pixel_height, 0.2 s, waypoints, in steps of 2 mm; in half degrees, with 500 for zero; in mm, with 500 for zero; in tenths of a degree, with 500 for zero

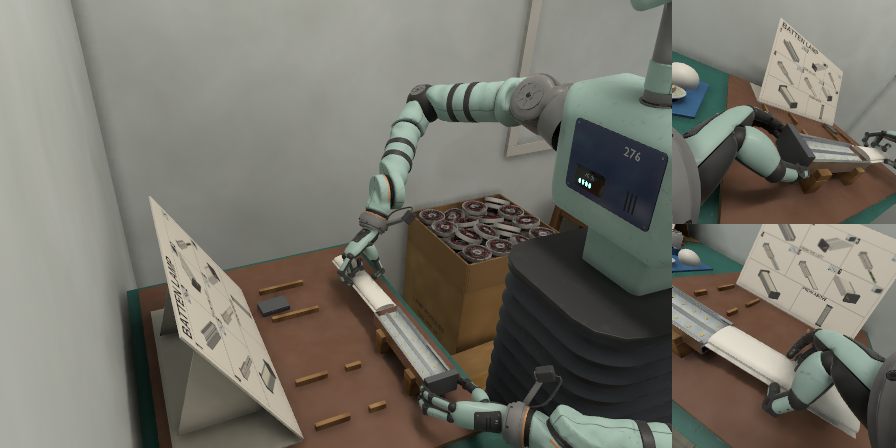R 57 652 899, 18 92 -36, -90 0 -44, 28, tips 14 13 91, 13 69 92, 5 38 53. L 174 656 618, -37 25 90, 93 2 37, 54, tips 14 -7 104, 17 -73 105, 4 -73 105. Base. Camera 1532, 0 49 87, 100 0 0

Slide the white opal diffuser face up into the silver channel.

R363282440500500500485t500511498i502487496m500500500 L442386438500500500485t501468493i499520498m500512498
